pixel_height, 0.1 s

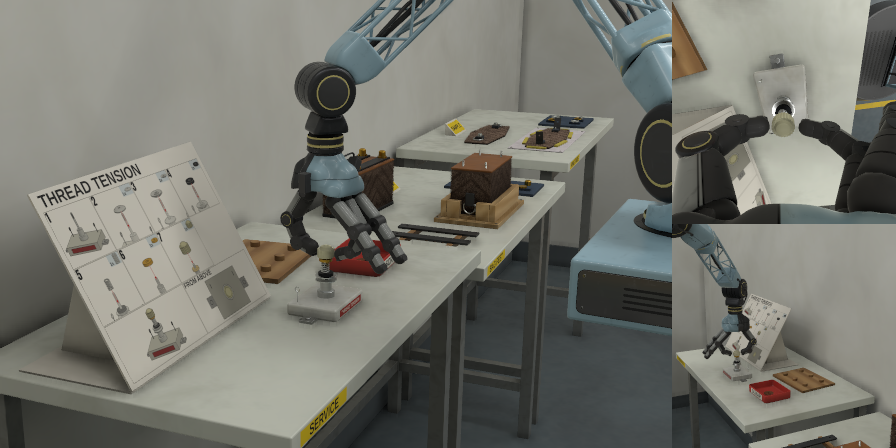R -14 484 1561, 1 100 1, 82 0 -57, 36, tips 0 -30 158, 30 124 157, 0 29 160, -30 125 156. Camera 578, 0 27 96, 100 0 0

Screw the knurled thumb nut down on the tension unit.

R325254094500501500492t500505500i500500500m500495500r500499500
